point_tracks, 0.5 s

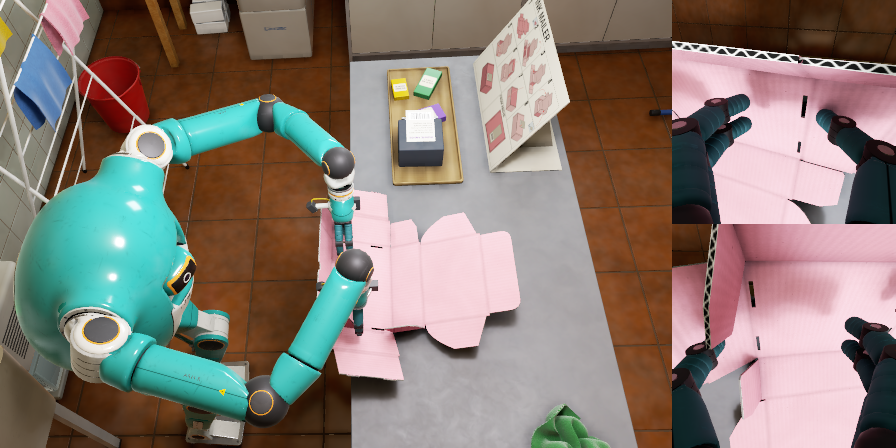R 49 179 1418, 6 41 91, -4 -91 41, 110, tips 0 -64 145, 12 63 147, -12 63 147. L 23 41 1543, 8 75 65, 2 -66 75, 61, tips 0 39 146, 12 -39 147, -12 -39 147. Base. Camera 1386, -7 -54 -84
0: (355.1, 285.2, 1.308)
1: (358.2, 330.4, 1.391)
2: (354.9, 274.9, 1.444)
3: (0.000, -0.064, 0.145)
4: (0.012, 0.063, 0.147)
5: (-0.012, 0.063, 0.147)
10: (341.1, 201.9, 1.465)
11: (344.6, 228.8, 1.574)
12: (344.4, 251.0, 1.513)
13: (0.000, 0.039, 0.146)
14: (0.012, -0.039, 0.147)
15: (-0.012, -0.039, 0.147)
base: (0.000, 0.000, 0.000)

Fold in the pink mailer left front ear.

0: (363.3, 282.5, 1.400)
1: (366.5, 330.9, 1.466)
2: (363.2, 281.0, 1.536)
3: (0.000, -0.064, 0.146)
10: (316.7, 170.0, 1.553)
11: (321.0, 212.7, 1.630)
12: (318.3, 221.9, 1.533)
13: (0.000, 0.049, 0.145)
14: (0.012, -0.048, 0.146)
15: (-0.012, -0.048, 0.146)
